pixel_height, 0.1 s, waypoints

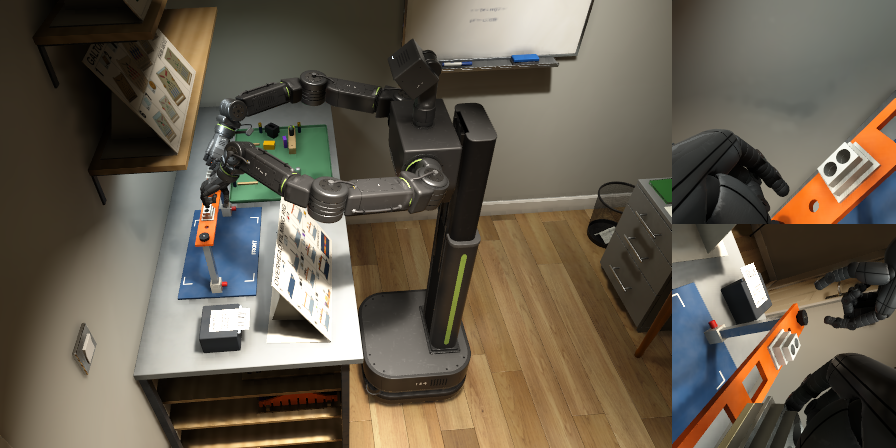R -411 1087 1390, -51 86 -2, 4 1 -100, 29, tips 13 10 105, 13 64 105, 6 38 53, -9 36 47, -18 35 43. L -369 1071 1206, 1 100 -8, 100 -1 6, 24, tips 12 -14 104, 12 -65 105, 6 -36 62, -9 -34 55, -18 -33 50. Base. Camera 1386, -1 69 72, 100 2 0

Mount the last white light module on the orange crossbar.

R211174280499498502485t501515498i501486497m500500500r500500500l501499501 L215203315500501500499t500500500i500501500m500500500r500500500l500500500 B500501500
